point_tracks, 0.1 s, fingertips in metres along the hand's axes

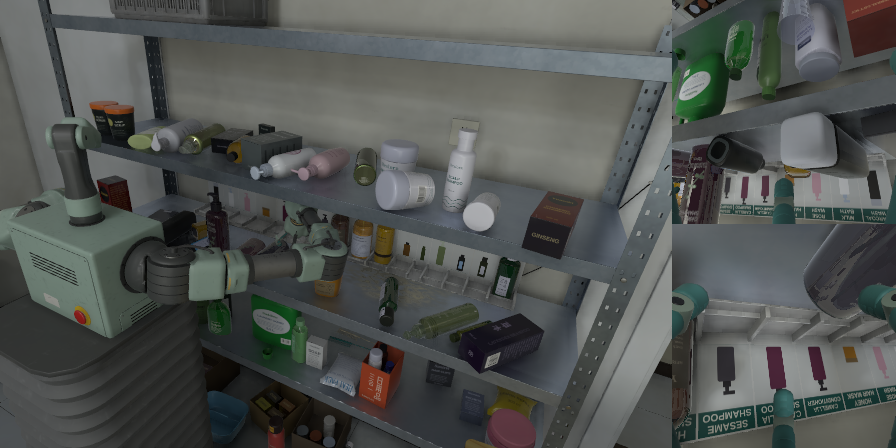R -142 51 1460, -14 46 88, -78 -60 19, 109, tips 0 -63 147, 54 31 146, -54 31 146. L -773 83 1422, 38 65 66, -87 0 50, 142, tips 0 82 147, 71 -41 147, -71 -41 147. Base. Camera 1766, 5 -90 -44
0: (297.4, 221.8, 1.354)
1: (309.3, 248.1, 1.448)
2: (281.8, 226.4, 1.471)
3 thumb: (0.000, -0.063, 0.147)
4 index: (0.054, 0.031, 0.146)
5 middle: (-0.054, 0.031, 0.146)
10: (86.8, 224.5, 1.343)
11: (100.2, 246.1, 1.462)
12: (128.0, 247.4, 1.382)
13 thumb: (0.000, 0.082, 0.147)
14 index: (0.071, -0.041, 0.147)
15 middle: (-0.071, -0.041, 0.147)
base: (0.000, 0.000, 0.000)

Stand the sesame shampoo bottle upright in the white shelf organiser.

0: (292.9, 223.0, 1.346)
1: (296.1, 252.7, 1.433)
2: (269.8, 228.1, 1.444)
4 index: (0.053, 0.031, 0.146)
5 middle: (-0.054, 0.032, 0.146)
